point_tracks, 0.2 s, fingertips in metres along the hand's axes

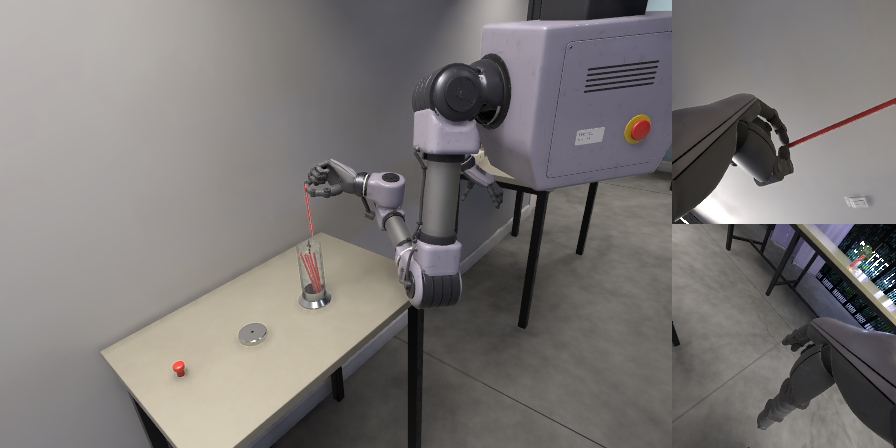R 511 -85 1493, 5 87 50, 93 14 -35, 96, tips 15 -12 123, 26 105 124, 5 106 125, -16 106 122, -40 102 103. L -83 -93 1096, -95 26 -19, 32 65 -69, 0, tips 15 -37 109, 21 -53 109, 5 -44 68, -12 -41 60, -27 -39 55. Base. Camera 763, -8 -89 -45
0: (483.7, 167.4, 1.433)
1: (462.6, 197.0, 1.513)
2: (496.9, 201.1, 1.473)
3 thumb: (0.015, -0.012, 0.123)
4 index: (0.026, 0.105, 0.124)
5 middle: (0.005, 0.106, 0.125)
6 ring: (-0.016, 0.106, 0.122)
7 little: (-0.040, 0.102, 0.103)
10: (346.6, 176.2, 1.119)
11: (304.0, 189.3, 1.089)
12: (302.0, 184.8, 1.103)
13 thumb: (0.015, -0.037, 0.109)
14 index: (0.021, -0.053, 0.109)
15 middle: (0.005, -0.044, 0.068)
16 ring: (-0.012, -0.041, 0.060)
17 little: (-0.027, -0.039, 0.055)
base: (0.000, 0.000, 0.000)

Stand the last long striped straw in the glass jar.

10: (347.6, 181.9, 1.125)
11: (304.9, 193.3, 1.093)
12: (303.0, 189.0, 1.108)
13 thumb: (0.016, -0.039, 0.108)
14 index: (0.021, -0.050, 0.107)
15 middle: (0.005, -0.044, 0.067)
